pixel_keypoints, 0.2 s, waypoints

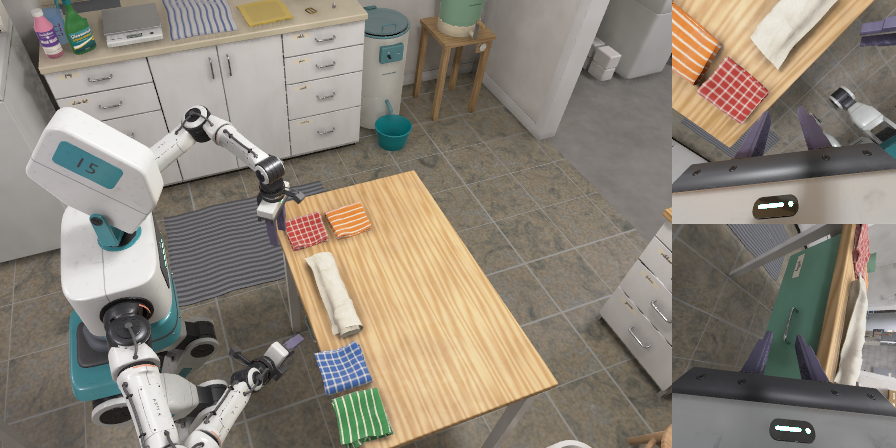R -122 351 1480, 37 -12 92, 55 -77 -33, 43. L -174 31 1531, 0 66 75, -30 71 -64, 51. Base. Camera 2077, 1 -66 -75

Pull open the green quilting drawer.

R438710511455692508463669505 L438473500437527500446501500 B500500500
